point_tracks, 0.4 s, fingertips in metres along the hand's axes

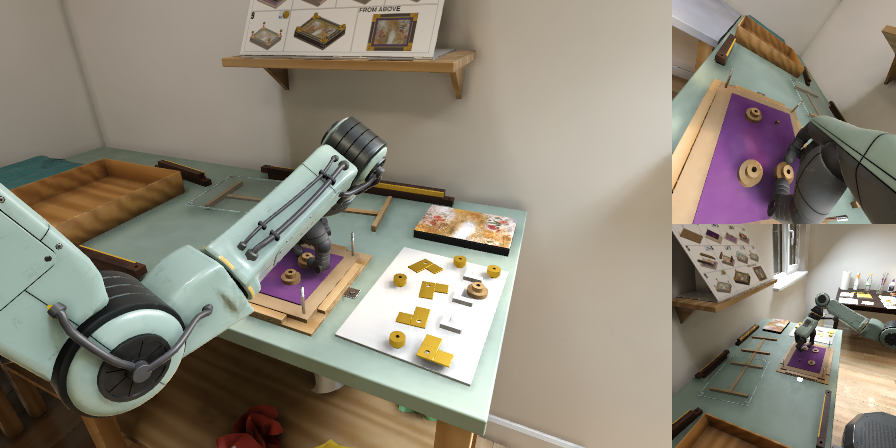R -50 68 724, 5 88 47, -55 -37 75, 14, tips 22 33 128, 24 79 130, 8 54 76, -14 52 68. Base. Camera 411, -3 -89 -46
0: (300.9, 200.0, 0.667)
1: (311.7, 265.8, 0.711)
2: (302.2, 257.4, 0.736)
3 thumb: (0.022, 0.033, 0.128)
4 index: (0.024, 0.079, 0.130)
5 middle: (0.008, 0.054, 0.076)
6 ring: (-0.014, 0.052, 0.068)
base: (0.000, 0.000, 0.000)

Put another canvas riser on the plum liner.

0: (301.0, 200.2, 0.667)
1: (311.5, 265.7, 0.712)
2: (302.5, 257.7, 0.736)
4 index: (0.024, 0.078, 0.130)
6 ring: (-0.014, 0.052, 0.067)
